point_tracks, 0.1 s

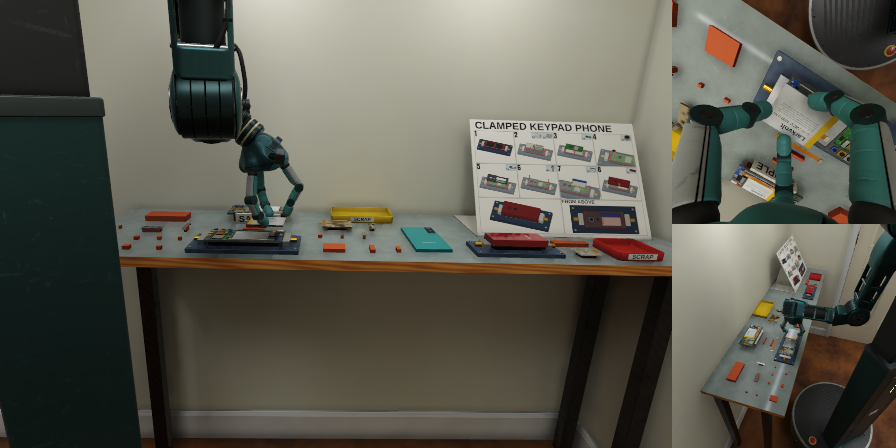R -125 -22 872, 18 94 28, -98 17 4, 48, tips 0 -23 148, 32 19 152, -31 18 152. Base. Camera 296, 3 -96 -28
0: (261.4, 154.5, 0.839)
1: (290.6, 209.3, 0.871)
2: (258.4, 214.9, 0.873)
3: (0.000, -0.023, 0.148)
4: (0.032, 0.019, 0.152)
5: (-0.031, 0.018, 0.152)
base: (0.000, 0.000, 0.000)

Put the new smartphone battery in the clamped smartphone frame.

0: (247.9, 154.3, 0.843)
1: (273.2, 209.8, 0.875)
2: (248.1, 213.9, 0.876)
4: (0.012, 0.008, 0.145)
5: (-0.012, 0.007, 0.145)
